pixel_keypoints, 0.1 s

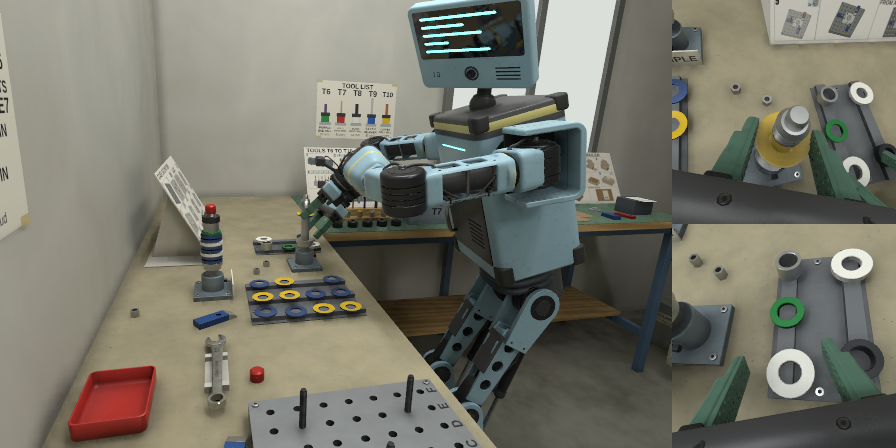R -77 25 1442, -66 74 -15, -47 -24 85, 69. L -84 -33 1270, -73 63 25, 11 -25 96, 47. Base. Camera 463, 4 -97 -26

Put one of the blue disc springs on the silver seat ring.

R499470500 L500452505472489500469496510 B500500500
